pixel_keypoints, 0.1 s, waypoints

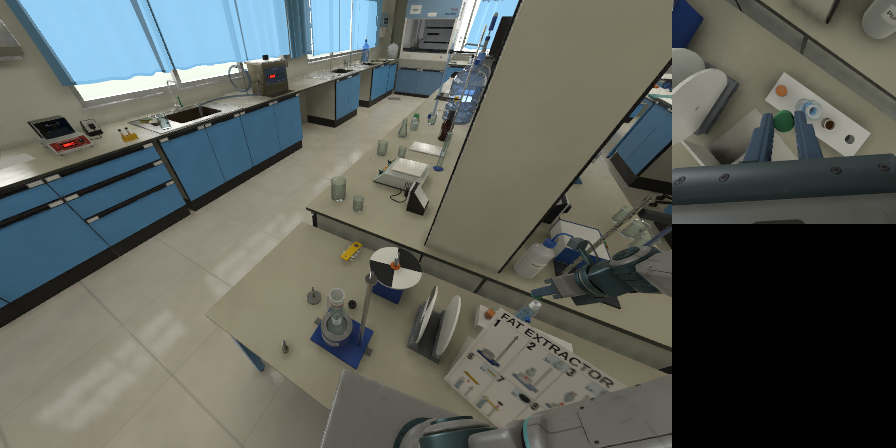R 570 188 619, -6 46 89, 99 -11 12, 21. Base. Camera 843, 0 -74 -67

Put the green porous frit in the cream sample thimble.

R772612535719623529729620529 B500500500
